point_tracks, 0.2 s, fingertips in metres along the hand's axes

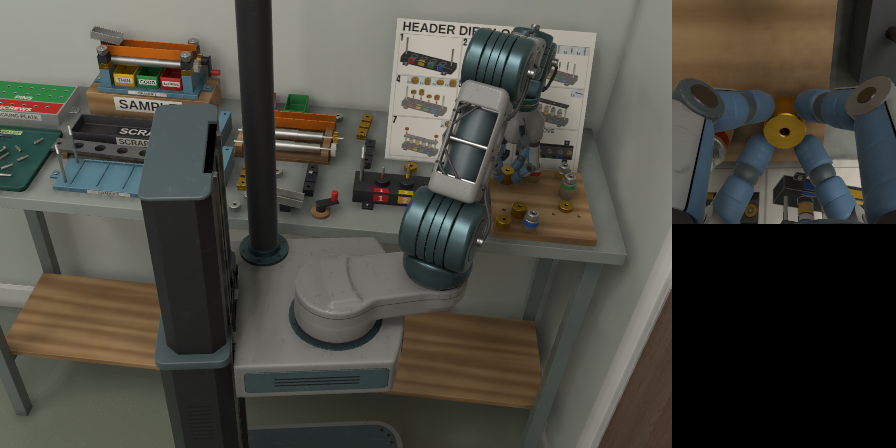R 361 -114 1555, -3 76 65, -62 -53 58, 29, tips 0 -23 158, 24 0 158, 0 25 157, -24 0 157. Base. Camera 963, 3 -76 -65
0: (517.9, 120.1, 1.477)
1: (515.9, 174.3, 1.541)
2: (498.4, 163.1, 1.569)
3 thumb: (0.000, -0.023, 0.158)
4 index: (0.024, 0.000, 0.158)
5 middle: (0.000, 0.025, 0.157)
6 ring: (-0.024, 0.000, 0.157)
base: (0.000, 0.000, 0.000)

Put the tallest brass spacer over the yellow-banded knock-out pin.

0: (517.9, 120.1, 1.477)
1: (512.7, 172.2, 1.546)
2: (501.4, 165.0, 1.564)
3 thumb: (0.000, -0.019, 0.157)
4 index: (0.019, 0.000, 0.158)
5 middle: (0.000, 0.023, 0.157)
6 ring: (-0.020, 0.000, 0.157)
